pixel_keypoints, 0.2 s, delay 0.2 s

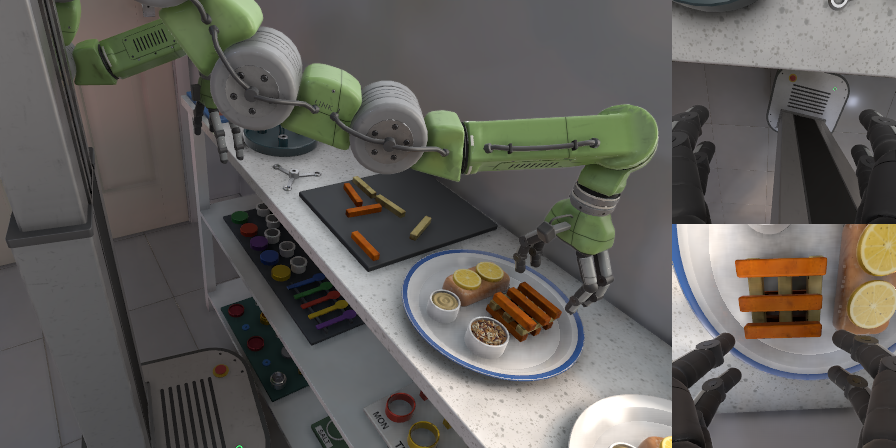R 350 93 773, -9 81 58, -49 -54 68, 85, tips 18 -50 146, 18 51 147, -18 50 146, -18 -50 147. L -264 -185 1074, -9 81 58, 56 52 -64, 126, tips 18 74 147, 18 -74 147, -18 -74 147, -18 74 147. Base. Camera 565, 9 -81 -58

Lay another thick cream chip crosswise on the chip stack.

R713467537703578544675535524t500514500i500484500m500483500r500517500 L379298500395397500369357500
